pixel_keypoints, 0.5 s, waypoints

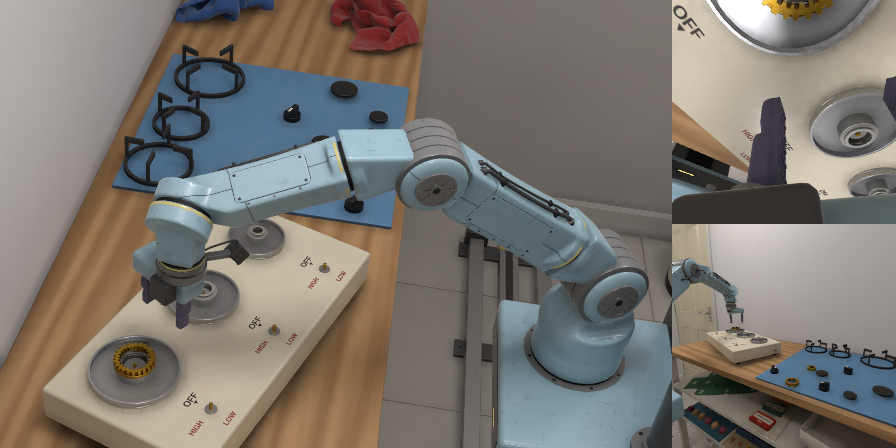R -222 132 1520, -12 76 63, -75 -49 45, 59. Base. Camera 1252, 9 -76 -64

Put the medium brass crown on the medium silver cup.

R427449594433562587409516592 B500500500
